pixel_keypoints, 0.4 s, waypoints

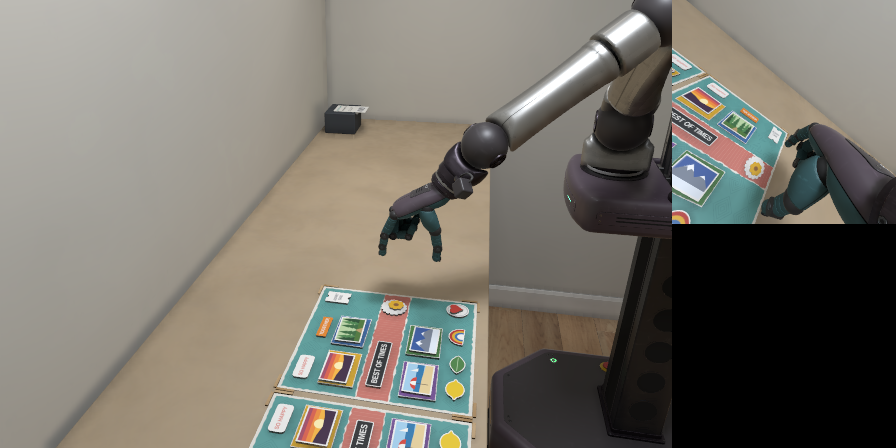R 134 51 1092, 1 90 44, -97 -9 21, 57, tips 15 -3 124, 15 96 126, 6 43 74, -10 41 66, -22 39 60. Base. Camera 1439, -2 -90 -45

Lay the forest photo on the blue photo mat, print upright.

R580440501597534503558528501t500500499i500500500m500501499l500500499 B500500500
